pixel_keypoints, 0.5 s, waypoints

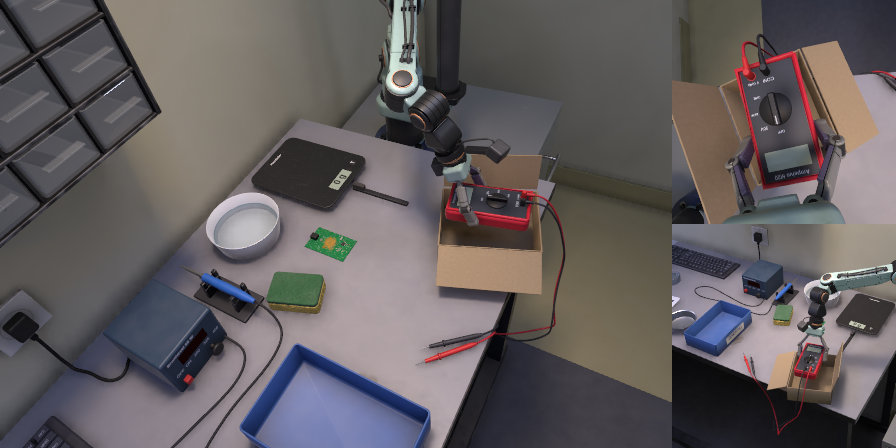R 242 -37 823, 52 66 55, -34 75 -57, 71. Camera 731, -16 -65 -75

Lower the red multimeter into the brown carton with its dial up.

R612393505643445500635495508
